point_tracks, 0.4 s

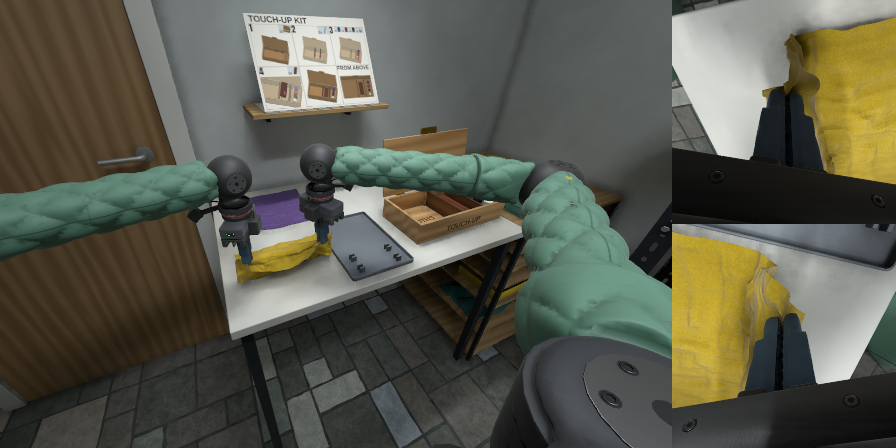R -37 38 727, 0 84 54, 76 35 -54, 2. L -216 81 658, 0 84 54, 0 -54 84, 2. Base. Head -35 32. Camera 519, 0 -84 -54
0: (319.7, 197.3, 0.662)
1: (318.2, 235.6, 0.733)
2: (324.4, 238.7, 0.721)
10: (236.6, 214.1, 0.593)
11: (247.3, 253.7, 0.667)
12: (244.8, 259.5, 0.649)
base: (0.000, 0.000, 0.000)
head: (-0.611, 0.560)

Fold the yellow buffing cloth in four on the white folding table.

0: (326.2, 216.8, 0.654)
1: (324.4, 253.9, 0.724)
2: (330.1, 257.0, 0.713)
10: (242.1, 236.5, 0.585)
11: (252.2, 274.4, 0.658)
12: (249.9, 280.4, 0.641)
head: (-0.609, 0.560)
